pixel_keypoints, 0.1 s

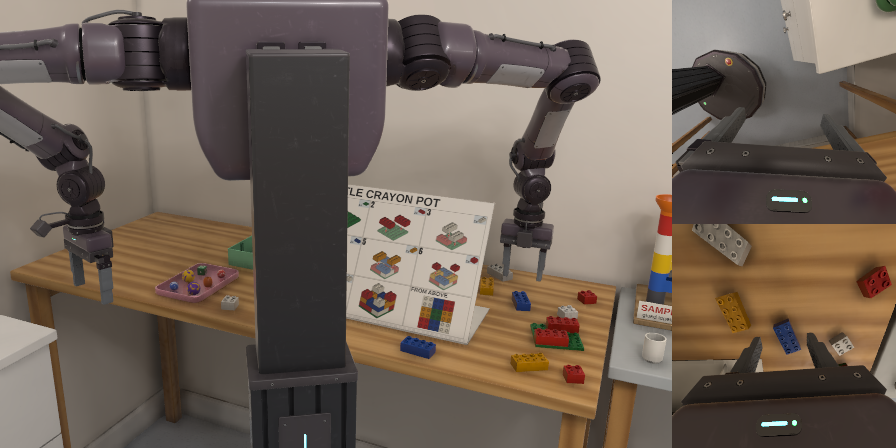R 435 114 1557, -1 95 31, 92 13 -36, 64. L -476 125 1306, -1 95 31, -70 -23 68, 110. Base. Camera 663, 1 -95 -31

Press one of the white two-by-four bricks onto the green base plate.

R684490526661560519697563533 L251507500243580500273609500 B500500500
